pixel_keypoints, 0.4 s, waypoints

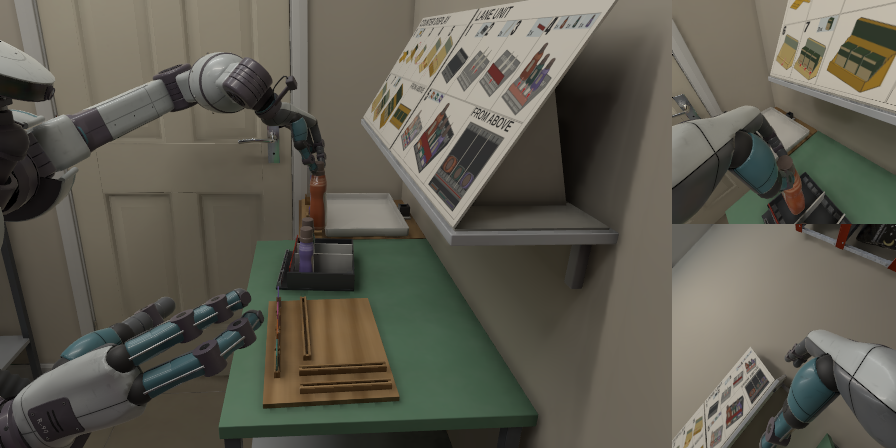R -141 87 484, 58 -44 69, 73 -11 -68, 119, tips 21 -14 152, 30 130 154, 6 130 155. L -47 -149 1176, 37 90 21, -36 35 -86, 11, tips 21 -36 153, 23 -80 154, 9 -56 79. Camera 548, 2 -93 -36

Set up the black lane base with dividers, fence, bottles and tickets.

R248746500 L455351506472422514475418506t502486496i502513496m500500500
